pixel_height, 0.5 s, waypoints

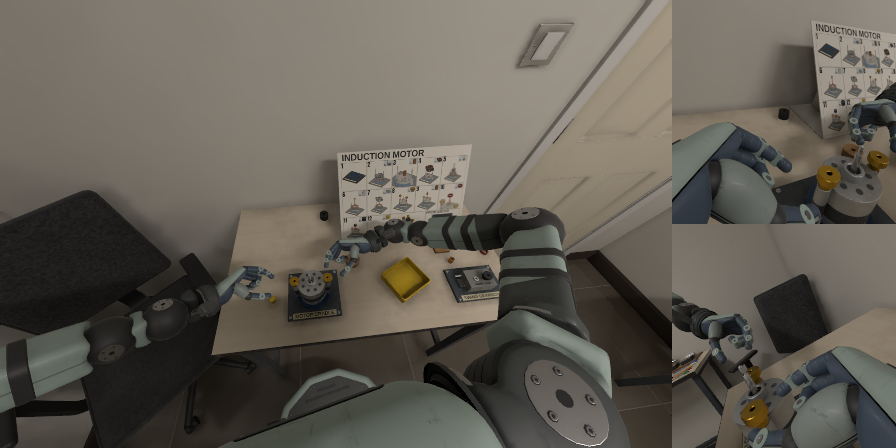R -2 538 286, -49 24 -84, -86 1 51, 22, tips 13 15 105, 12 64 105, 5 37 62, -8 34 56. L -164 518 228, 83 56 4, 5 0 -100, 22, tips 13 -15 104, 13 -64 105, 5 -37 62, -8 -34 56. Base. Head -16 51. Camera 647, 0 78 63, 100 0 0

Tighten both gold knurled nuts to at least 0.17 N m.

R333268105497499502499t500500500i500500500m500500500r500500500 L284287103513450460500t500500500i500500500m500500501r500499500
